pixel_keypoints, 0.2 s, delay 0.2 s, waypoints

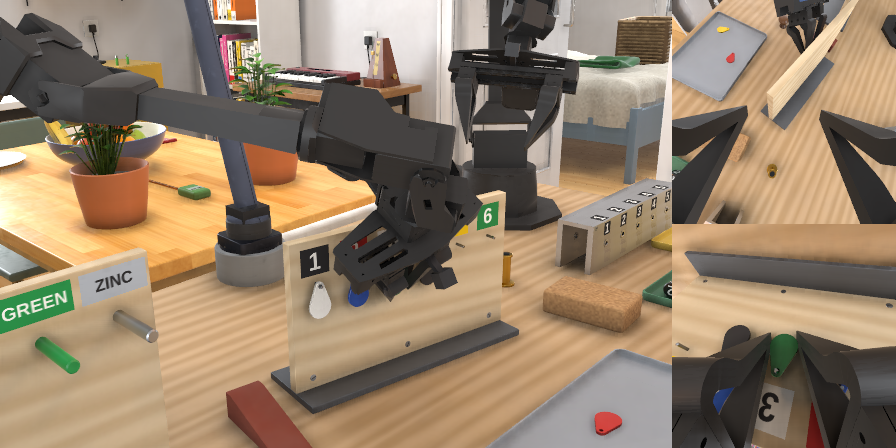R 62 61 764, -8 56 82, -79 47 -39, 23. L 188 -100 869, -27 91 -31, -92 -16 35, 66. Camera 402, -3 -95 -32

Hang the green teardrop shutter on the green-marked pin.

R581490492574577491550602496 L679241500623364500697377500
